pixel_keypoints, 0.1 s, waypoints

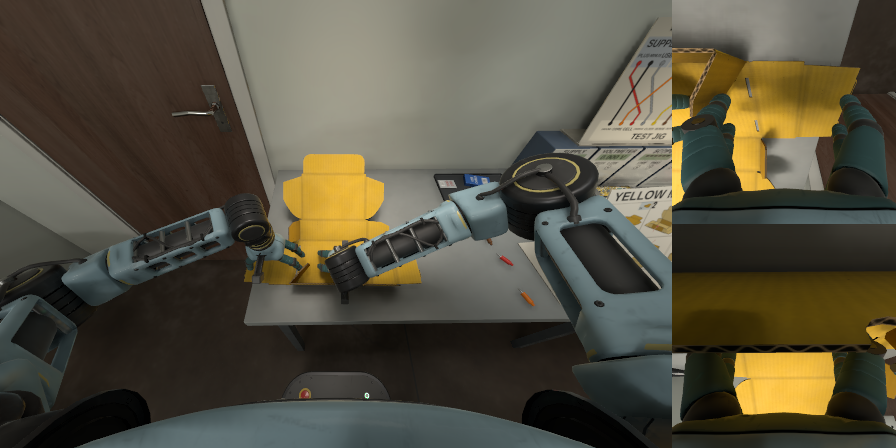R 22 101 631, 0 9 100, -100 0 0, 112, tips 19 -66 131, 19 66 131, -19 66 131, -19 -66 131. L -159 97 596, 0 49 87, -100 -1 1, 112, tips 19 66 131, 19 -64 132, -19 -66 131, -19 66 131. Base. Head 0 52. Camera 1354, 0 -62 -79

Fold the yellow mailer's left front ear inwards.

R508560516528554513485555513t504514504i500483506m500500500r500500500 L433530493420556495469557494t500499501i500497500m500500500r500500500 B500501501 E504500
